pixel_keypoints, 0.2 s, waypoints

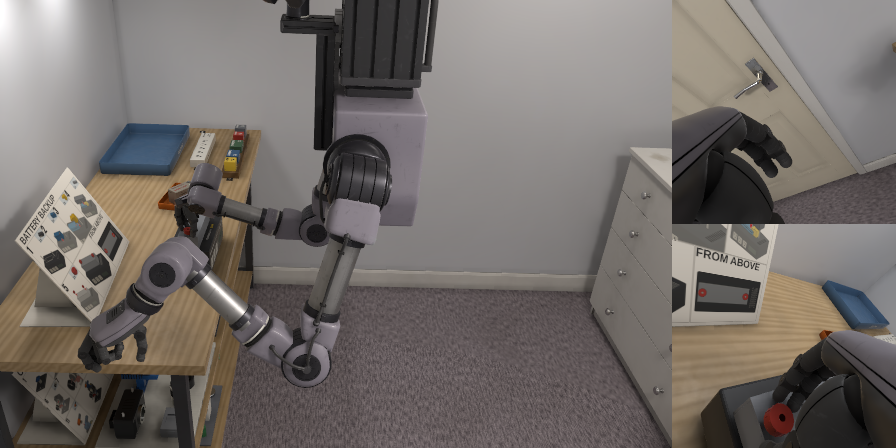R -424 16 1848, -3 87 50, -63 -40 66, 35, tips 15 22 124, 23 72 125, 5 71 125, -11 40 66, -27 38 59. L -400 248 1183, -3 87 50, 96 -11 25, 60, tips 15 -9 124, 24 -84 125, 5 -84 125, -11 -40 66, -27 -37 59. Base. Camera 1099, 4 -87 -50

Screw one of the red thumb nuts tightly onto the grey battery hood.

R349451500359510506346504495t500500500i500500500m500500500r500500500l500500500 L274621500308694501259704500t500500500i500500500m500500500r500500500l500500500 B500500500
